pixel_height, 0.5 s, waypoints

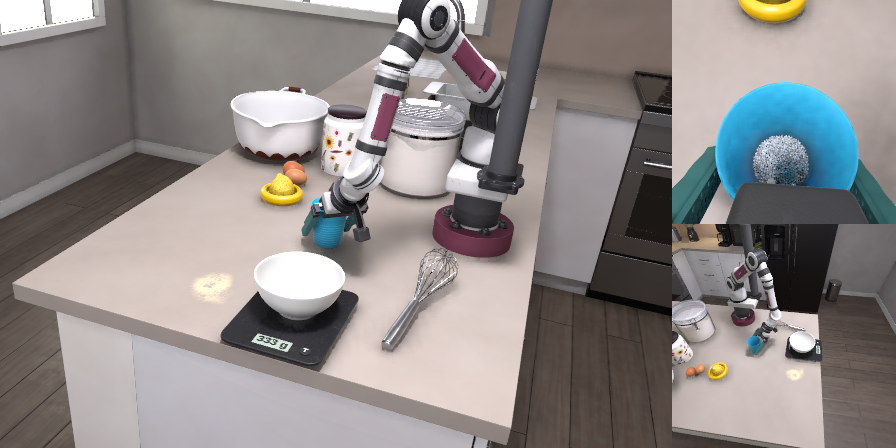R 26 596 1192, -22 77 60, 94 0 35, 80. Camera 625, 3 44 90, 100 -8 0

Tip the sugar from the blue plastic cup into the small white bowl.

R326227030500500500460
